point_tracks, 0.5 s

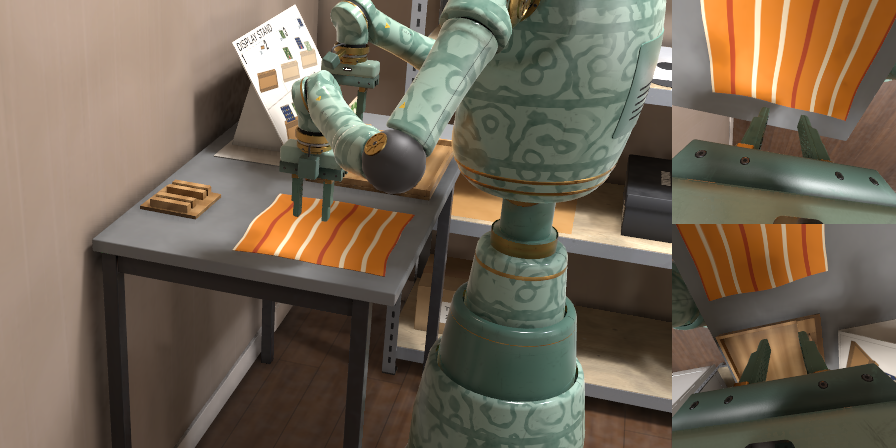R 22 -216 2022, -6 93 36, -96 -15 23, 40. L -43 -23 1742, -6 91 41, 96 16 -22, 41. Base. Camera 800, 5 -91 -42
0: (350.0, 59.2, 1.979)
1: (360.2, 119.3, 2.015)
2: (331.8, 115.5, 2.029)
10: (314.1, 145.9, 1.692)
11: (327.3, 212.9, 1.735)
12: (294.2, 207.4, 1.749)
base: (0.000, 0.000, 0.000)

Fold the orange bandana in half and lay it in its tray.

0: (351.9, 98.4, 1.918)
1: (363.4, 158.8, 1.959)
2: (334.2, 154.9, 1.972)
10: (314.2, 146.2, 1.693)
11: (327.4, 213.2, 1.736)
12: (294.3, 207.7, 1.749)
